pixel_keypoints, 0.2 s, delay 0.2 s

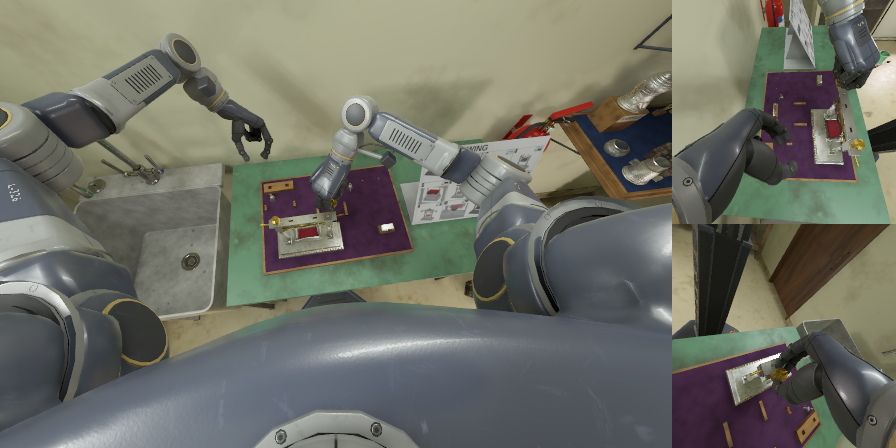R -9 -61 619, 2 36 93, -65 71 -27, 16, tips 15 30 124, 24 61 126, 6 61 125, -10 43 56, -22 42 50. L -220 -189 611, -2 81 59, -83 32 -46, 32, tips 15 -23 124, 23 -70 126, 7 -70 125, -10 -40 66, -22 -39 60. Base. Head -9 67. Camera 824, 0 -38 -92

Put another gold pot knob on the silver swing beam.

R489443491493474490488482495t503522493i499488496m500491496r500500500l500500500 L409322500407398497429393503t500501500i500500500m500500500r500500500l500500500 B500500500 E500500
